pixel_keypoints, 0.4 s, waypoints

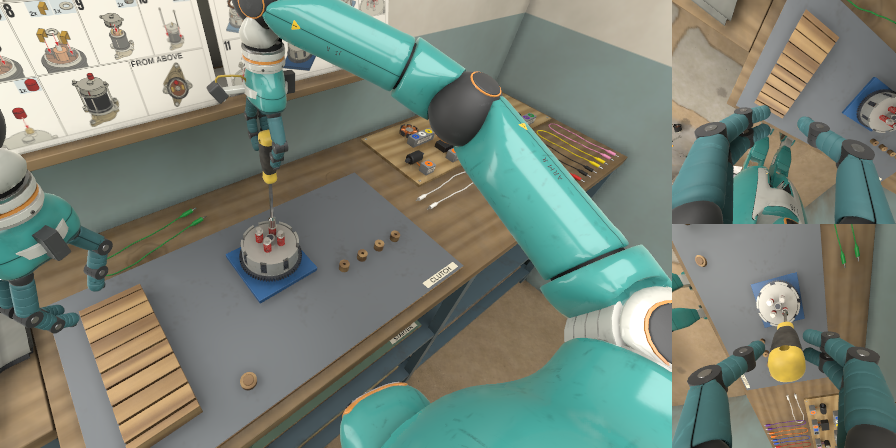R -116 -127 625, -9 68 73, -47 -67 57, 42, tips 0 -30 146, 12 29 147, -12 29 146. L -307 86 430, -9 68 73, 39 -65 66, 30, tips 0 24 145, 12 -23 147, -12 -23 147. Base. Camera 692, 9 -68 -73

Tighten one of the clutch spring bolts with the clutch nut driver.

R429288502448397517418380486t500500500i500500500m500500500 L189505500258585497225630503t500500500i500501500
